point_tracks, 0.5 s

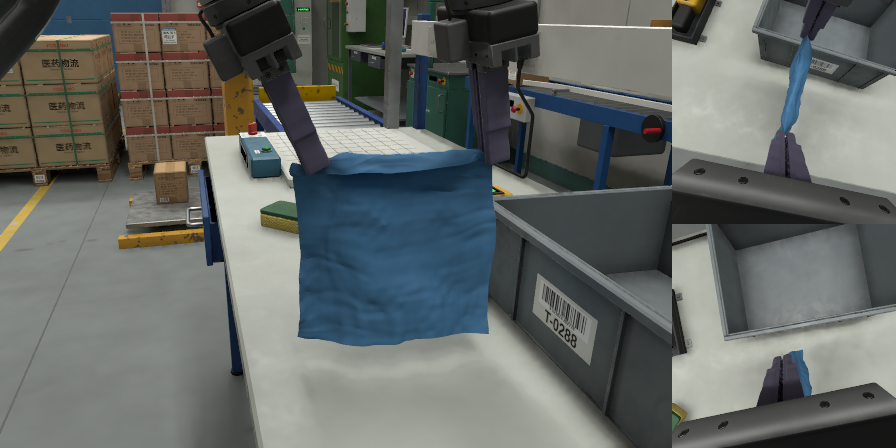R 164 -78 592, 19 88 43, 25 38 -89, 2. L -23 -65 551, 39 83 40, 25 33 -91, 2. Camera 359, 0 -94 -35
0: (483.6, 29.1, 0.541)
1: (487.5, 145.2, 0.602)
2: (498.0, 150.7, 0.583)
10: (255.7, 37.1, 0.503)
11: (313.9, 158.3, 0.541)
12: (309.2, 153.3, 0.561)

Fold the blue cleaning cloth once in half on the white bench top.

0: (451.7, 82.7, 0.628)
1: (450.9, 170.2, 0.708)
2: (457.5, 178.2, 0.692)
10: (253.4, 86.5, 0.610)
11: (302.3, 184.1, 0.650)
12: (299.0, 179.4, 0.669)
